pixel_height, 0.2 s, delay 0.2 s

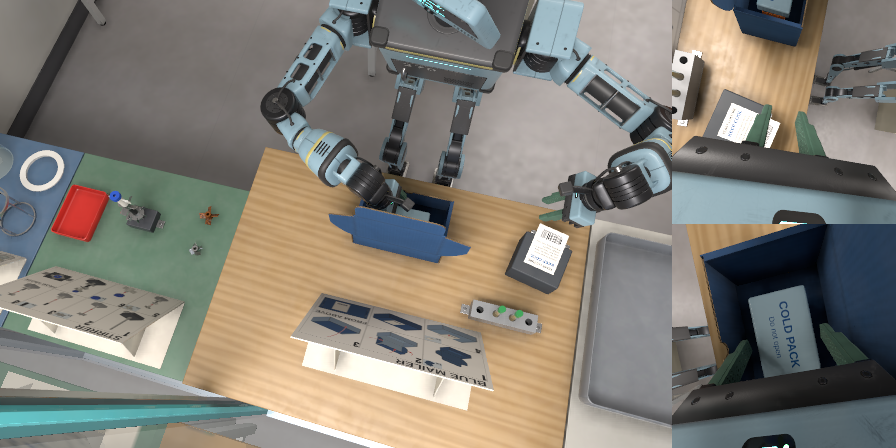R 80 1273 461, 43 90 -12, -27 0 -96, 96. L 416 1151 433, -46 88 13, 28 0 96, 34. Base. Camera 1337, -7 94 33, 100 7 0

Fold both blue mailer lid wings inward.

R385202126492502504438 L521227195499499501500 B500500500
